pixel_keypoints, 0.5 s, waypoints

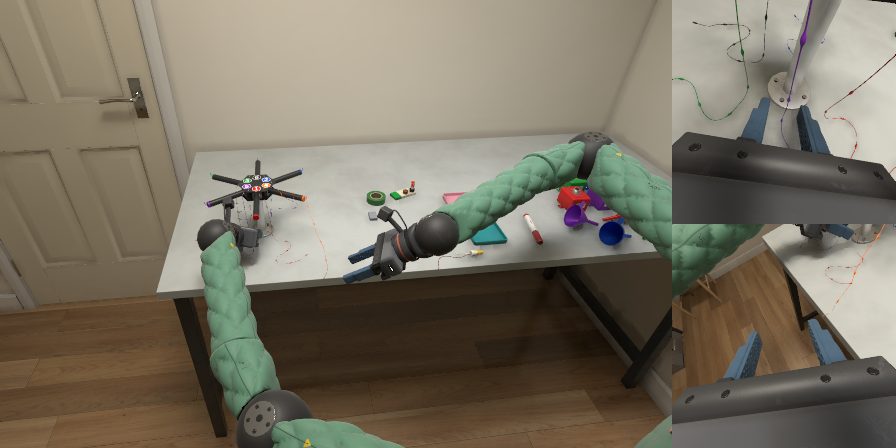R 36 99 970, -81 38 44, 19 -54 82, 60. L -240 27 1224, 21 -3 98, 97 16 -20, 36. Camera 1582, 1 -80 -60

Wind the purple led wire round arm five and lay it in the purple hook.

R561536500512581500518548500 L397517500420514502410511498
